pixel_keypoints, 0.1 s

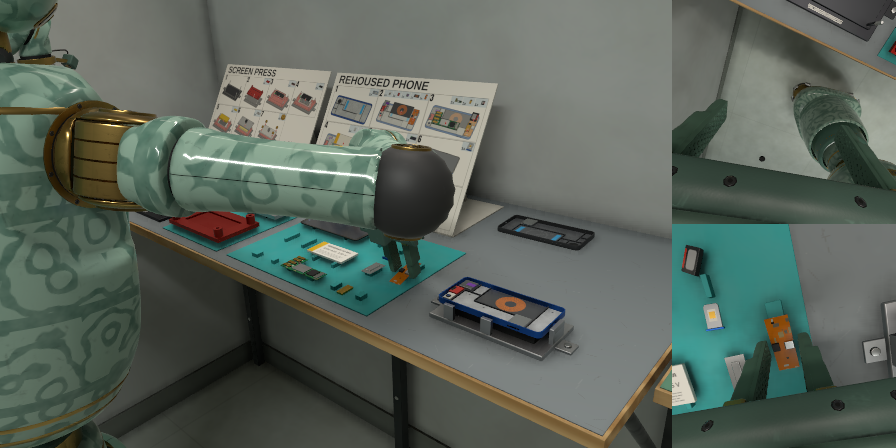R 113 70 969, 25 81 54, 71 22 -67, 29. L -581 -188 1217, 7 92 38, 82 17 -55, 110. Base. Camera 463, -7 -92 -38

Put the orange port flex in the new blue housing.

R552473500556557499578568502 L205275500
